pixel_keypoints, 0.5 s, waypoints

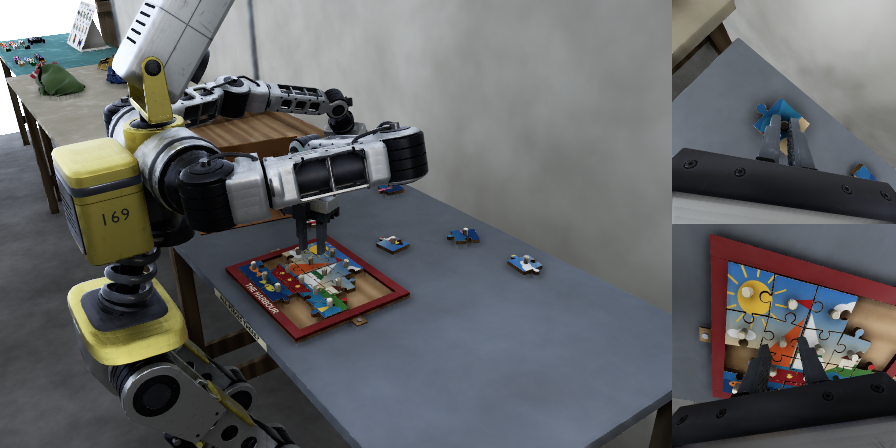R -50 47 1338, 2 91 41, 86 20 -47, 34. L 55 -195 1821, 28 58 77, 87 18 -46, 10. Base. Camera 1486, -4 -90 -44

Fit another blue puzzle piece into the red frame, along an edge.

R528426513518495521522513505 L512363427519408438512408432
